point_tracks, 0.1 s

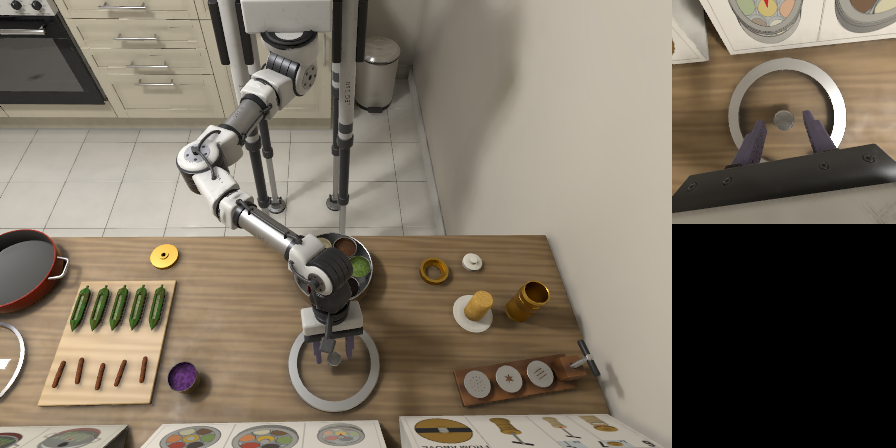R -5 263 822, 3 82 58, -99 12 -12, 52. Base. Camera 883, 2 -56 -83
0: (330.4, 311.9, 0.753)
1: (350.0, 349.9, 0.826)
2: (315.2, 355.6, 0.818)
base: (0.000, 0.000, 0.000)

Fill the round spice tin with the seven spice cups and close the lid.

0: (331.2, 316.2, 0.764)
1: (347.6, 353.8, 0.836)
2: (319.1, 358.5, 0.829)
